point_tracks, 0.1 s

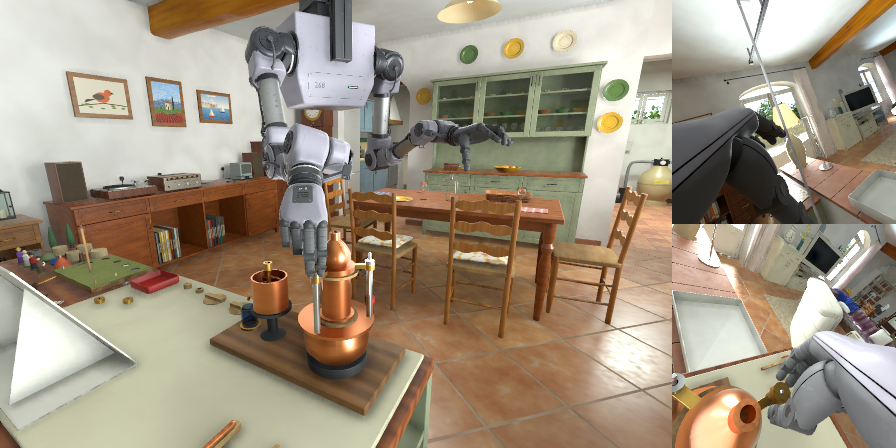R -35 68 568, 1 97 25, 7 25 -97, 32, tips 14 24 124, 23 70 126, 5 70 126, -11 40 65, -27 38 59. L 406 -193 904, 9 86 -51, -46 49 74, 96, tips 15 12 123, 26 -105 124, 5 -106 125, -16 -106 122, -40 -102 103. Base. Camera 467, -1 -97 -25
0: (312.9, 193.8, 0.538)
1: (314.7, 257.0, 0.593)
2: (315.0, 267.8, 0.543)
3: (0.014, 0.024, 0.124)
4: (0.023, 0.070, 0.126)
5: (0.005, 0.070, 0.126)
6: (-0.011, 0.040, 0.065)
7: (-0.027, 0.038, 0.059)
10: (468.7, 123.0, 0.965)
11: (465.9, 166.3, 0.947)
12: (499.4, 139.2, 0.861)
13: (0.015, 0.012, 0.123)
14: (0.026, -0.105, 0.124)
15: (0.005, -0.106, 0.125)
16: (-0.016, -0.106, 0.122)
17: (-0.040, -0.102, 0.103)
base: (0.000, 0.000, 0.000)

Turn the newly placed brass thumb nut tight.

0: (312.4, 193.3, 0.537)
1: (307.4, 257.8, 0.587)
2: (322.9, 266.2, 0.546)
4: (0.023, 0.069, 0.126)
10: (468.7, 123.0, 0.964)
11: (466.0, 166.3, 0.946)
12: (499.5, 139.1, 0.861)
